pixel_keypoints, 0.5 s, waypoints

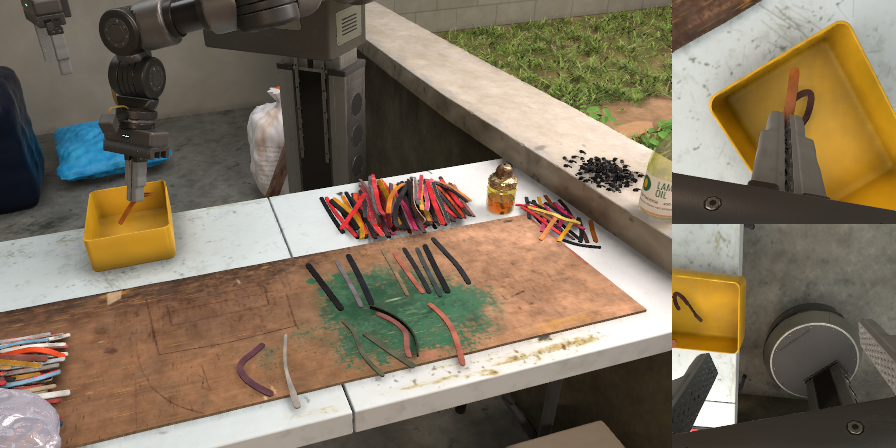R -534 -312 1145, 4 86 51, -59 -39 71, 110. L -363 -53 1081, -10 96 25, -89 -20 41, 2. Camera 616, -4 -86 -52

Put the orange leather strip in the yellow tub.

R204158500 L298401561293491560300494562
